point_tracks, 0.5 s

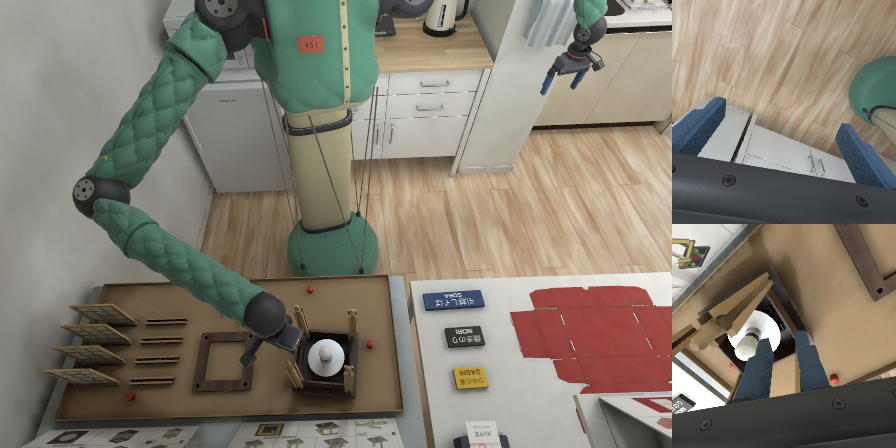R -126 309 923, 10 58 81, -91 -27 30, 24. L 804 -490 1322, 3 57 82, -97 21 -11, 110. Base. Camera 1146, -3 -57 -82
0: (273.8, 328.8, 0.827)
1: (292.6, 348.6, 0.917)
2: (277.5, 342.3, 0.930)
10: (574.8, 55.6, 1.224)
11: (541.6, 90.2, 1.315)
12: (574.1, 84.0, 1.329)
base: (0.000, 0.000, 0.000)

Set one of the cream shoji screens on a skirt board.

0: (210.0, 334.5, 0.822)
1: (232.9, 355.9, 0.910)
2: (221.7, 345.0, 0.929)
10: (574.9, 55.8, 1.224)
11: (541.8, 90.4, 1.315)
12: (574.2, 84.2, 1.330)
